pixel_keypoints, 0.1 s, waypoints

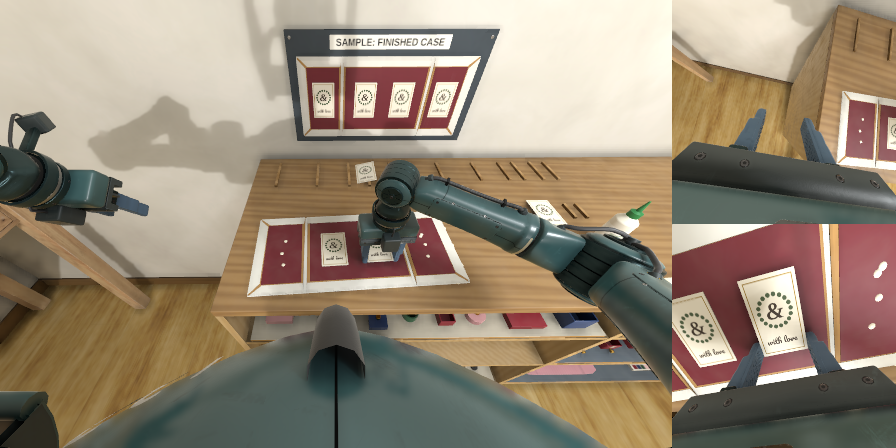R 100 73 566, 0 66 75, 100 -5 5, 60. L -375 -26 441, -1 20 98, 100 0 1, 50. Base. Head 0 48. Camera 485, 0 -67 -74

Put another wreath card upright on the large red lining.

R552492500524547499562544500 L212439501308476500269477501 B500500500 E500500
